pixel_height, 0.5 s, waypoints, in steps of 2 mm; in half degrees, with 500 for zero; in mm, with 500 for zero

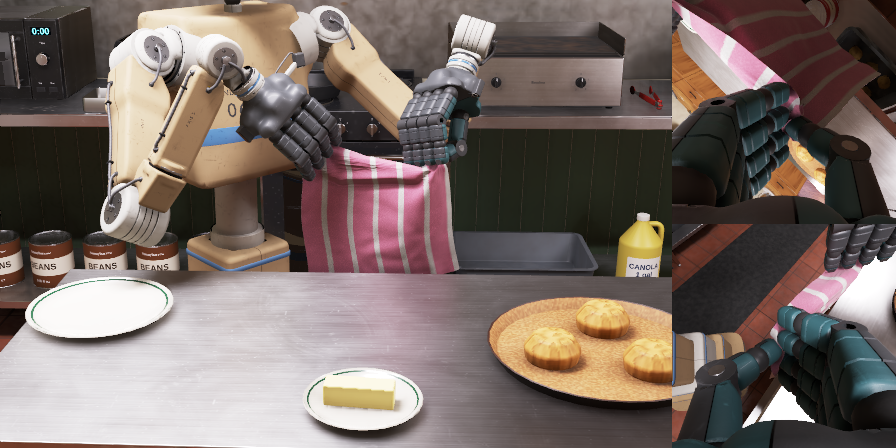R -41 468 1701, 62 73 27, 51 -13 -85, 0, tips 0 -17 180, 43 3 183, 14 3 183, -14 3 183, -43 3 183. L 173 472 1691, -36 74 -57, 71 61 36, 0, tips 0 16 180, 43 -4 184, 14 -4 184, -14 -4 184, -43 -4 184. Camera 1592, 0 34 94, 100 1 0

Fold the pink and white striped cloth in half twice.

R313163561489503507501t500522490i500490495m500490495r500490495l500490495 L430166557503498494500t500477489i500510495m500510495r500510495l500510495
